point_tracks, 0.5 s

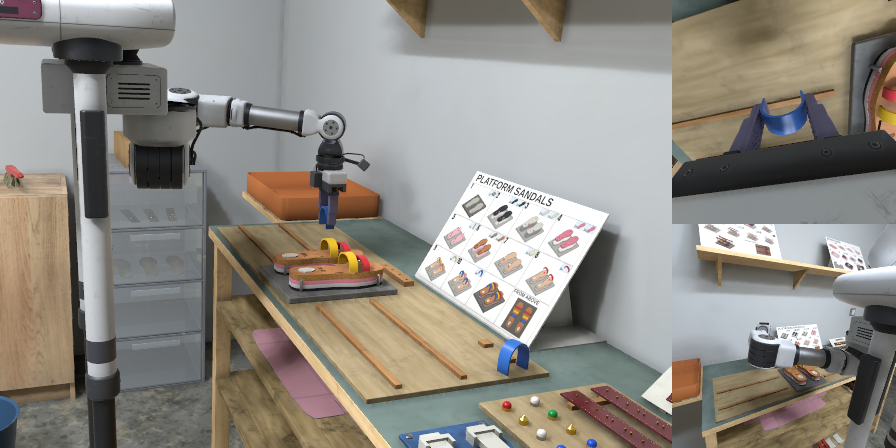R -22 -17 1727, -6 97 25, 37 25 -90, 49. Base. Camera 508, 6 -97 -25
0: (328.8, 167.8, 1.697)
1: (321.3, 212.6, 1.758)
2: (331.3, 219.4, 1.696)
base: (0.000, 0.000, 0.000)

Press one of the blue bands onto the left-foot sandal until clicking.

0: (323.5, 160.8, 1.574)
1: (316.1, 209.9, 1.630)
2: (325.4, 216.0, 1.576)
